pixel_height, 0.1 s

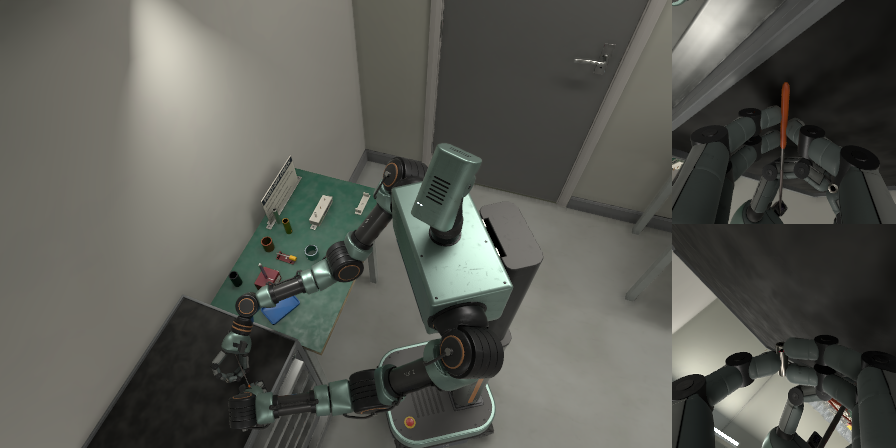R -487 1326 394, -34 48 -81, 70 71 13, 2, tips 0 -11 130, 12 8 131, -12 9 131. L -412 1347 365, -20 88 44, -90 0 -43, 1, tips 0 9 145, 12 -9 147, -12 -8 147. Base. Camera 1533, -10 81 57, 99 12 0

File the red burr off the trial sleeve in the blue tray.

R225379207500500500498t500507496i500493496m500496498 L250390186500500500499t500501500i500499501m500499500 B500500500
